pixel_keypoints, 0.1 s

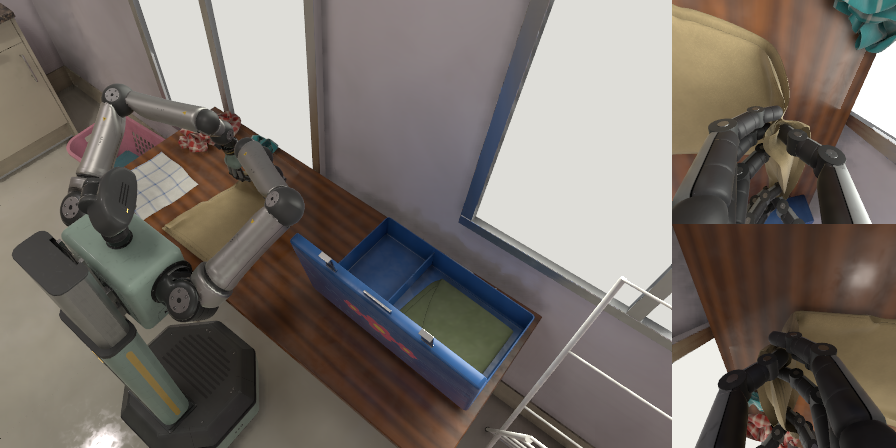R -201 -106 1724, 11 39 91, -60 76 -25, 0, tips 0 -4 142, 23 -7 143, 0 14 147, -23 -6 144. L -308 -182 1779, 22 45 86, 60 -76 24, 3, tips 0 1 142, 23 -11 144, 0 -20 147, -23 -6 146. Base. Camera 1452, 0 -60 -80

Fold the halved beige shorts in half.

R433428500443449500439456500t500509495i500501500m500489496r500497499 L399393500414420499412423501t500486491i500502499m500512496r500509496 B494500500
